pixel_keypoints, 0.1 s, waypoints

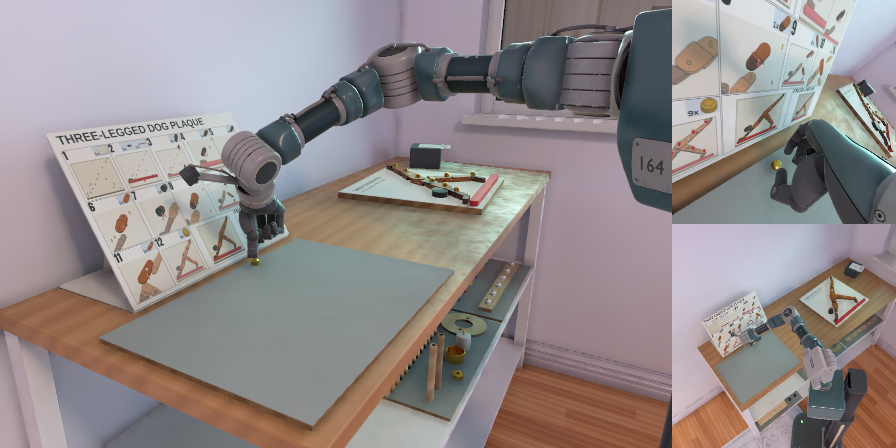R -150 56 934, 0 95 30, -4 -30 95, 12, tips 17 28 106, 17 66 108, 7 44 74, -10 40 66, -21 39 59. Base. Camera 368, 0 -95 -31

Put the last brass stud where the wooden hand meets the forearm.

R417469509419567506421556511t501499500i500500500m500500499r500500500l500500500 B500500500
